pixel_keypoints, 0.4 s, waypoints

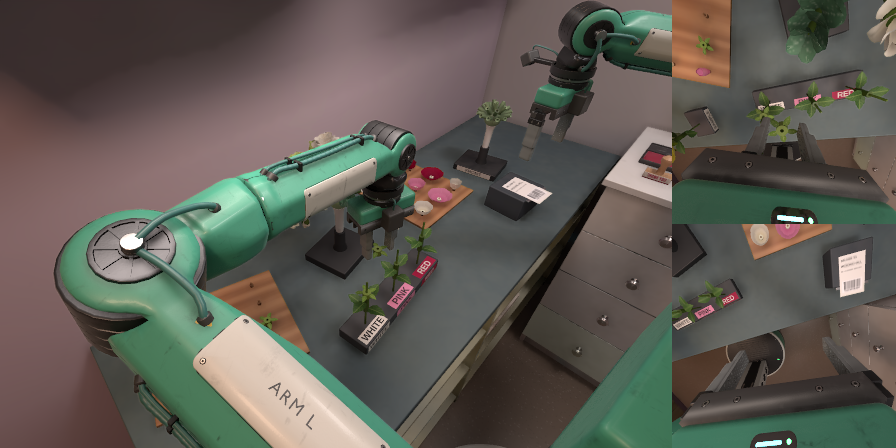R 419 -162 706, 3 76 65, 80 -41 43, 110. L 80 44 662, 3 76 65, 87 -34 35, 40. Base. Camera 687, -3 -76 -65

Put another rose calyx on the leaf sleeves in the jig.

R728290499686395499721366499 L567450581572514571552529573 B500500500
